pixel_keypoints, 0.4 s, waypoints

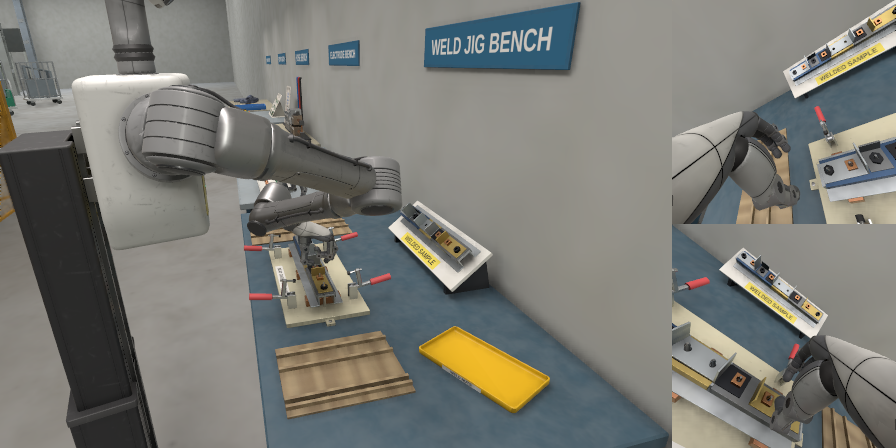R -47 111 1201, 5 93 37, 97 -13 19, 13, tips 16 30 122, 18 72 123, 7 47 79, -11 43 70. L -157 -78 1508, 3 93 36, -86 20 -47, 50, tips 13 -18 134, 26 -83 136, 7 -84 136, -11 -44 71. Base. Camera 649, -3 -93 -36

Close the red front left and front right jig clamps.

R478482491475543490489541491t500501500i499500500m500500501r500500500 L453416499447467501463463498t500500500m500499500r500500499 B500499500
